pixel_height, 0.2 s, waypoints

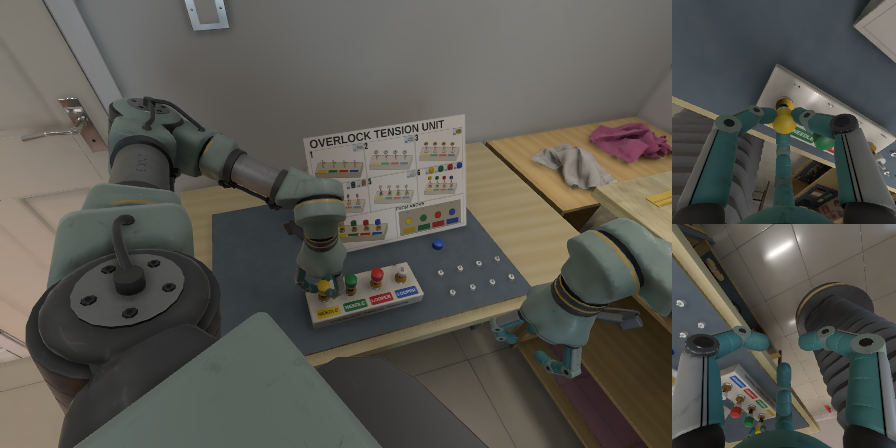R 321 527 219, 0 100 0, -64 0 -76, 36, tips 0 -26 132, 23 13 133, -23 13 133. L -28 573 361, 0 100 0, 25 0 97, 20, tips 0 18 145, 15 -9 145, -15 -10 145. Base. Head 47 46. Camera 665, 0 73 69, 100 0 0

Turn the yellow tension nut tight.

R525342137500501500500t500500500i500499500m500500500 L322284094500567499485t500479488i471517479m528517480 B500500499
